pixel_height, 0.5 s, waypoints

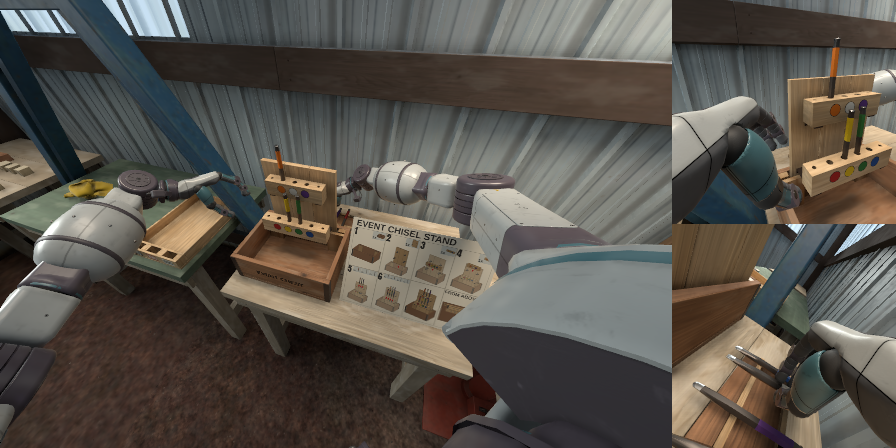R -44 675 807, -24 97 9, -93 -25 28, 8, tips 22 42 153, 30 71 154, 5 71 155. L -337 475 600, 63 77 5, -37 36 -86, 69, tips 21 -13 153, 30 -102 154, 6 -103 154. Base. Head -32 44. Camera 734, 0 69 72, 100 0 0

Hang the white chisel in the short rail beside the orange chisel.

R326185188517497496492t500507498i500496499m500496498 L236201259500500500501t500500500i500500500m500499500 B500500500
